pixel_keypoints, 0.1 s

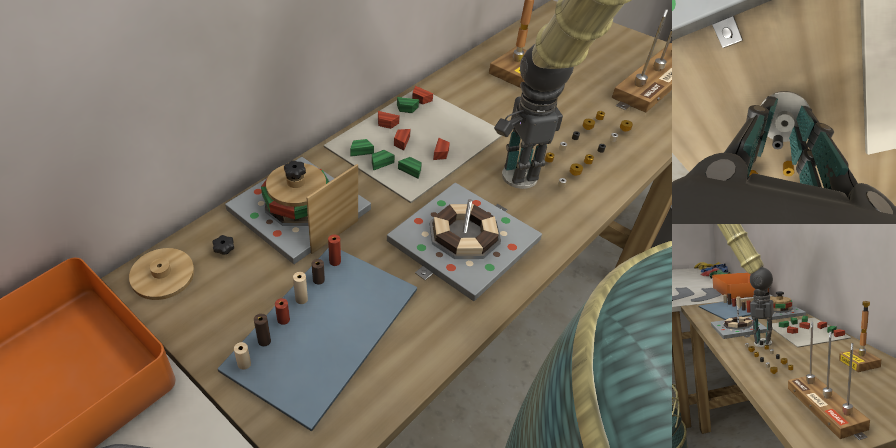R 372 -113 1273, 3 69 72, -18 -70 69, 29. Camera 865, -2 -70 -71

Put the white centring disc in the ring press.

R696341500687422505681406495
